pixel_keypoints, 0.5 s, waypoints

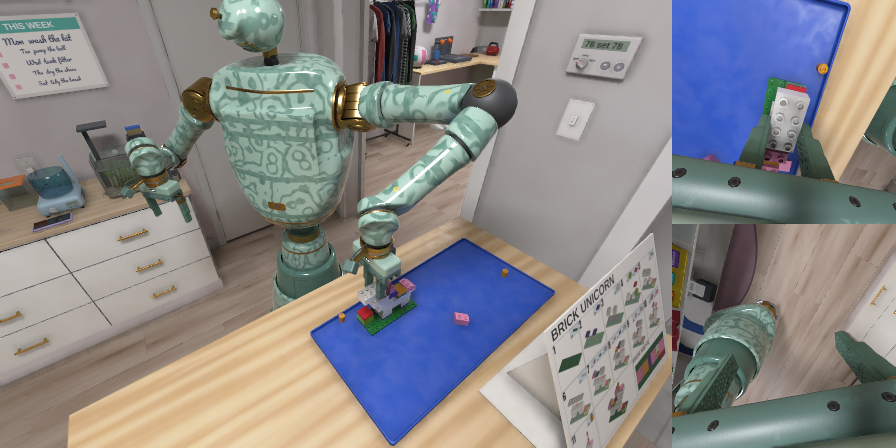R -520 -29 970, 4 79 62, -95 -17 27, 110. L 91 153 724, 4 81 59, -56 -47 68, 30. Base. Camera 686, -3 -80 -60

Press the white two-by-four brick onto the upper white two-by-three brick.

R322436500 L543536504537590490543597518 B500500500
